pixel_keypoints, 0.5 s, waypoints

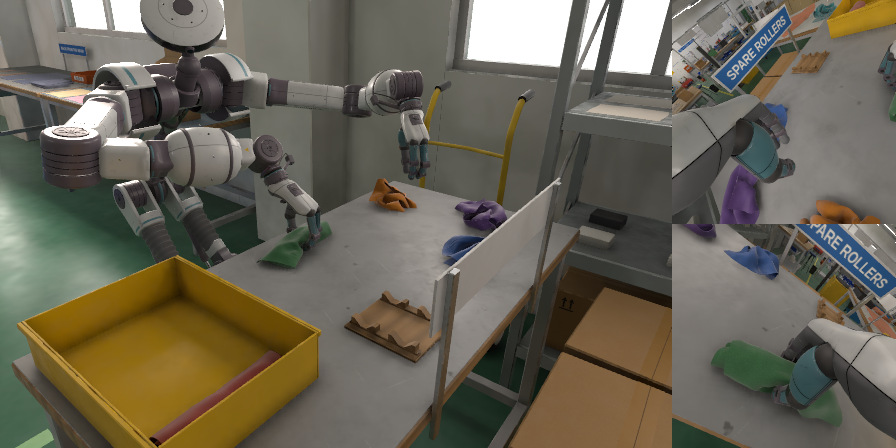R -89 42 1318, -1 91 42, 78 27 -56, 32, tips 21 27 153, 31 79 155, 6 82 155. L 217 -156 1412, -1 91 42, -28 -41 87, 30, tips 21 -33 153, 29 -83 155, 6 -83 155. Base. Camera 1465, 1 -91 -42

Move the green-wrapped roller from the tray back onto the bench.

R466462500455516507478530494t501488500i499523499m500519499 L576358500568414503577424497t500500500i500500500m500500500 B500500500
